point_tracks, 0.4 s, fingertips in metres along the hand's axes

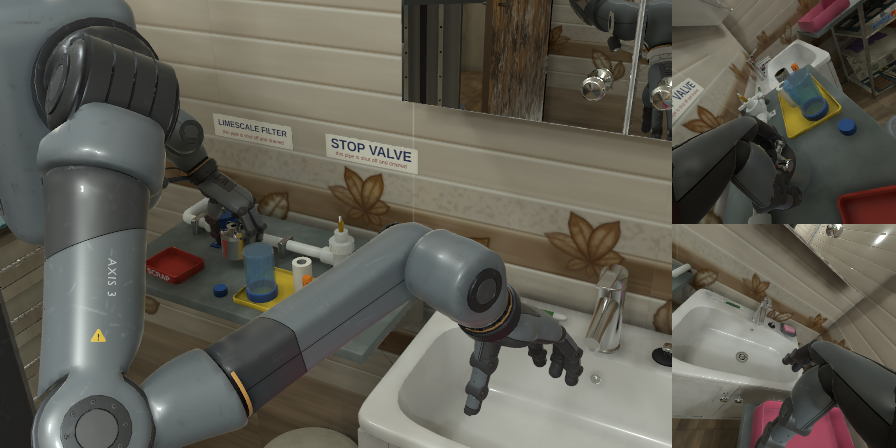R 200 180 913, 4 87 49, 82 -31 48, 96, tips 17 -13 122, 29 106 123, 6 107 125, -18 107 121. L -196 33 1569, 5 87 49, -94 -12 31, 48, tips 16 -14 124, 26 -78 125, 6 -78 125, -14 -43 56. Base. Camera 819, -5 -88 -48
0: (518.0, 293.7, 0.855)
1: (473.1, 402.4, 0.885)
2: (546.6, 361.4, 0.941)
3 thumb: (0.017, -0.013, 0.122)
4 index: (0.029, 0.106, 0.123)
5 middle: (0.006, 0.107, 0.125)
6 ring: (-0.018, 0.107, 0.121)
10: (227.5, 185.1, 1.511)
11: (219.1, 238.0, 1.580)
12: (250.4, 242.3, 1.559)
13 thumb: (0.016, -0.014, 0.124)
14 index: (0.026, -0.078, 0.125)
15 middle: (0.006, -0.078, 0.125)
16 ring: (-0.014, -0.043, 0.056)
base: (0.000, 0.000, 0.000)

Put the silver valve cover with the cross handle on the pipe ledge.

0: (518.0, 293.8, 0.855)
1: (473.2, 402.5, 0.885)
2: (546.6, 361.5, 0.941)
10: (228.2, 196.0, 1.522)
11: (223.1, 248.1, 1.590)
12: (247.2, 252.0, 1.572)
13 thumb: (0.017, -0.031, 0.121)
14 index: (0.026, -0.071, 0.124)
15 middle: (0.006, -0.069, 0.123)
16 ring: (-0.013, -0.043, 0.056)
